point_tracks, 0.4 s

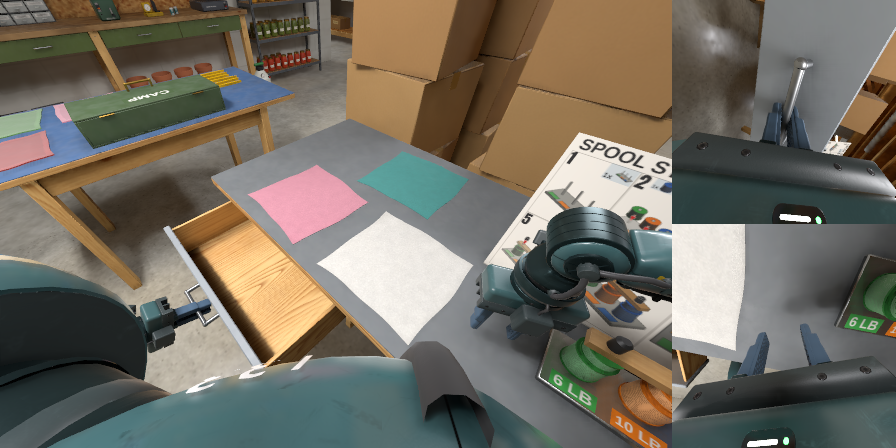R 257 164 415, 0 69 73, 95 23 -22, 45. L -318 201 620, 67 -17 72, 29 -83 -47, 10. Base. Head 18 46. Camera 1285, 0 -70 -72
0: (535.6, 286.9, 0.328)
1: (472.2, 318.1, 0.422)
2: (515.5, 330.9, 0.408)
10: (143.6, 329.4, 0.533)
11: (203.9, 301.8, 0.613)
12: (203.4, 310.2, 0.626)
base: (0.000, 0.000, 0.000)
head: (0.320, 0.799)

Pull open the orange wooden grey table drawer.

0: (535.2, 286.8, 0.328)
1: (472.0, 318.0, 0.422)
2: (515.3, 330.8, 0.408)
10: (131.0, 335.9, 0.525)
11: (193.9, 308.8, 0.607)
12: (193.5, 314.5, 0.616)
